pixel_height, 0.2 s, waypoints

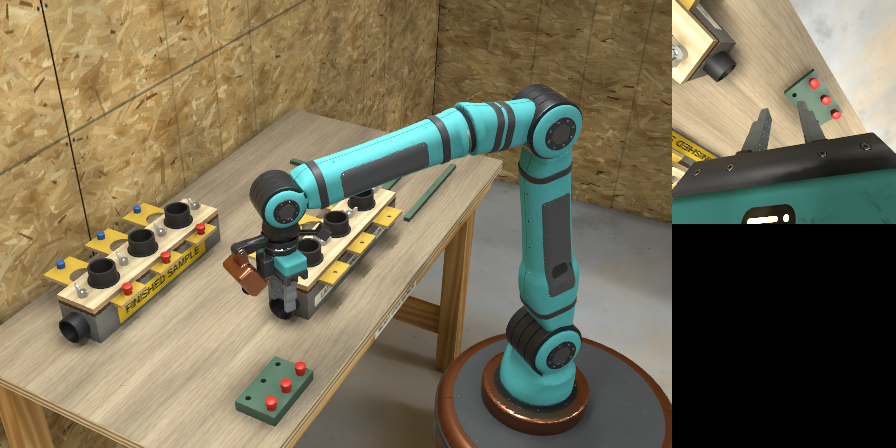R -106 995 1230, 0 100 0, 57 0 -82, 38. Base. Camera 1157, 0 56 83, 100 1 0

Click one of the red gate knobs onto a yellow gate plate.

R276330139499500500500 B500500500
